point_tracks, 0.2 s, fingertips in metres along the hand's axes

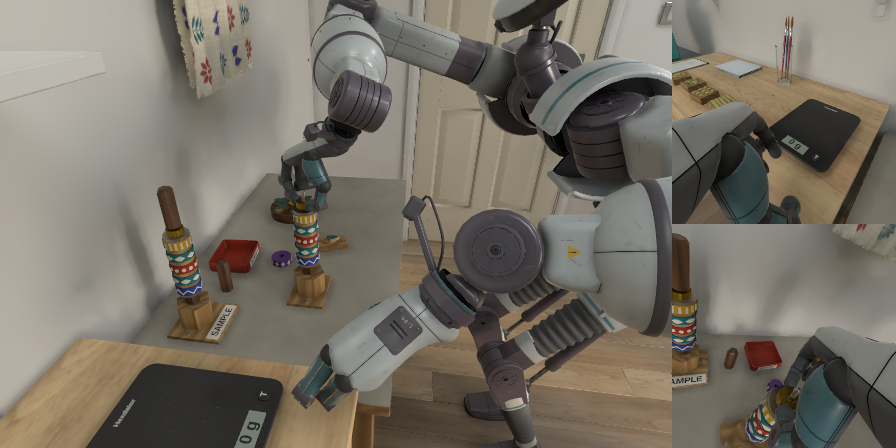R -65 -35 832, -5 90 44, -67 -35 66, 13, tips 24 34 133, 26 80 136, 9 56 78. L -2 188 517, -33 58 74, 69 -38 61, 36, tips 23 -19 141, 23 -97 143, 8 -54 93. Camera 605, -2 -86 -50
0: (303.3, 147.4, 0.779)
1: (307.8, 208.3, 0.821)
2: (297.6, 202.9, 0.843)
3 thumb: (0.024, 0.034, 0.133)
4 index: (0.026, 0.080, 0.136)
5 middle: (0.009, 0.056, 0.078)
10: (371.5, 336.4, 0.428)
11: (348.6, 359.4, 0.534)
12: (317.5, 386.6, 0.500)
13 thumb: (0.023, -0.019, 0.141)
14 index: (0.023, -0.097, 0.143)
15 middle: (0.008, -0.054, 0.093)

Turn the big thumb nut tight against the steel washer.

0: (304.2, 147.9, 0.776)
1: (306.1, 207.5, 0.824)
2: (301.0, 203.8, 0.838)
3 thumb: (0.025, 0.042, 0.131)
4 index: (0.027, 0.071, 0.132)
10: (371.9, 336.4, 0.427)
11: (348.8, 359.3, 0.534)
12: (317.7, 386.4, 0.500)
14 index: (0.023, -0.098, 0.144)
15 middle: (0.008, -0.055, 0.093)
